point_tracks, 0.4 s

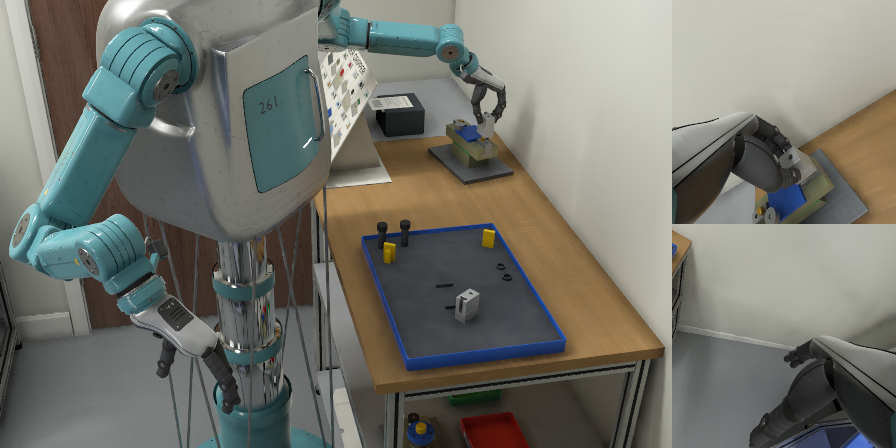R -188 217 1177, 1 85 52, 86 26 -44, 96, tips 15 -12 123, 21 106 124, 4 106 125. L 365 -258 2110, 1 86 52, -93 20 -31, 19, tips 16 -30 124, 24 -63 125, 7 -64 125. Base. Camera 1888, -1 -85 -52
0: (186.9, 312.3, 1.114)
1: (162.4, 369.2, 1.202)
2: (230.3, 398.3, 1.151)
3: (0.015, -0.012, 0.123)
4: (0.021, 0.106, 0.124)
5: (0.004, 0.106, 0.125)
10: (489.6, 69.3, 2.048)
11: (478.5, 117.6, 2.104)
12: (492.6, 115.0, 2.116)
13: (0.016, -0.030, 0.124)
14: (0.024, -0.063, 0.125)
15: (0.007, -0.064, 0.125)
base: (0.000, 0.000, 0.000)

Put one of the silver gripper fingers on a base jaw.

0: (186.9, 312.6, 1.114)
1: (162.3, 369.5, 1.202)
2: (230.2, 398.7, 1.151)
10: (489.4, 71.0, 2.055)
11: (481.1, 118.4, 2.114)
12: (489.7, 116.8, 2.122)
13: (0.017, -0.045, 0.120)
14: (0.023, -0.055, 0.123)
15: (0.006, -0.057, 0.122)
